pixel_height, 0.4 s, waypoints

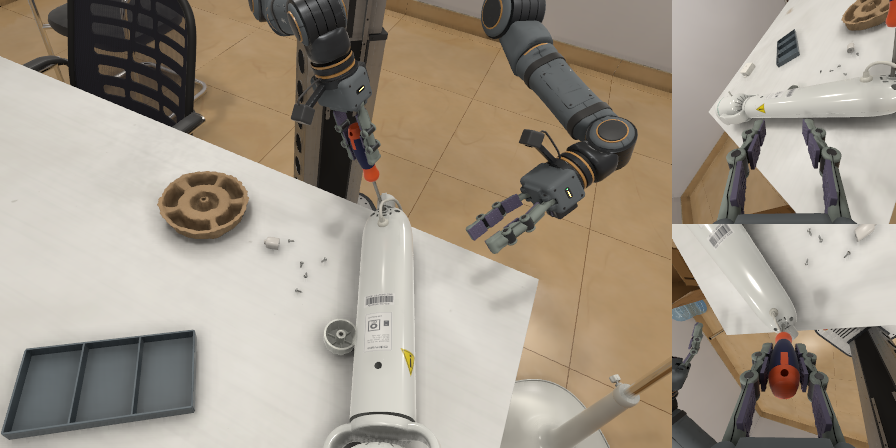R 86 481 603, 39 92 -7, -68 34 65, 30. L 277 506 452, -76 48 -44, -15 52 84, 50. Camera 683, 6 74 67, 100 -9 0

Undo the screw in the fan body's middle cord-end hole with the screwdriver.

R361150200463411508471 L487233177
